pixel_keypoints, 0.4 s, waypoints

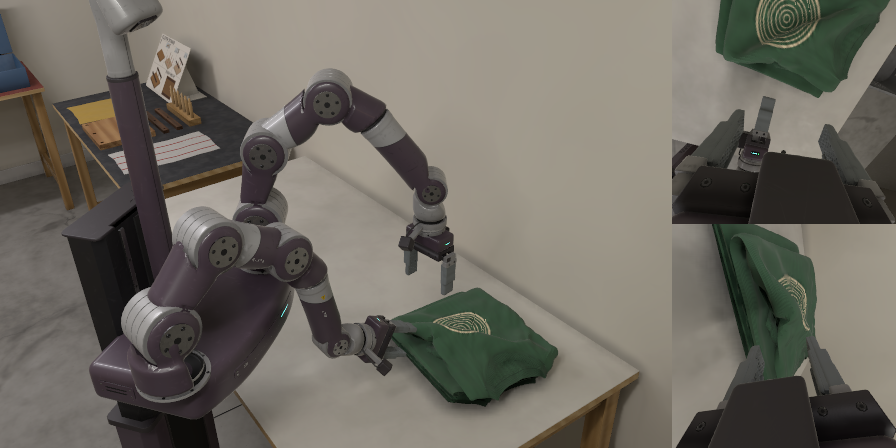R 156 266 1535, 74 12 66, 35 -91 -23, 54. L 201 117 1452, 5 86 50, 65 35 -68, 94. Base. Camera 1137, -6 -86 -50

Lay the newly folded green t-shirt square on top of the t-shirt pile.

R530659524561680521573644522 L592508500 B500500500
